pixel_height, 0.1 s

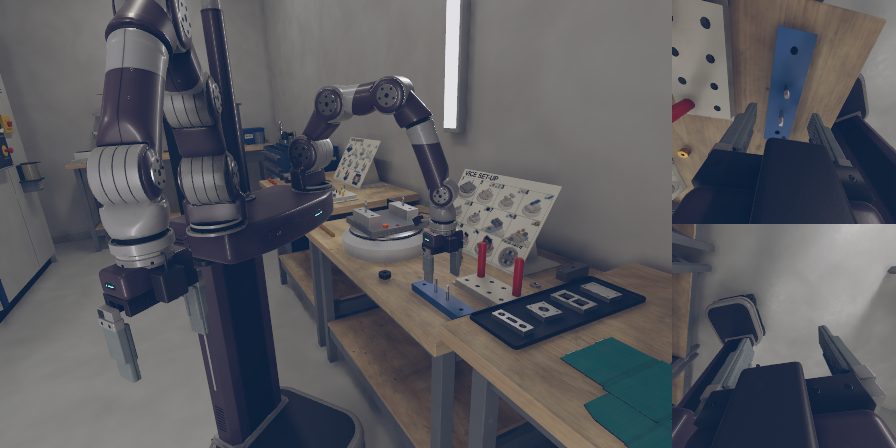R -238 283 416, 0 100 0, -50 0 -86, 94. L 256 449 916, 0 100 1, -93 0 -38, 74. Base. Camera 537, -2 30 95, 100 6 0

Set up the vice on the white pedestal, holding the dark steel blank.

R166344254500500500500 L441273088500500500500 B500500500
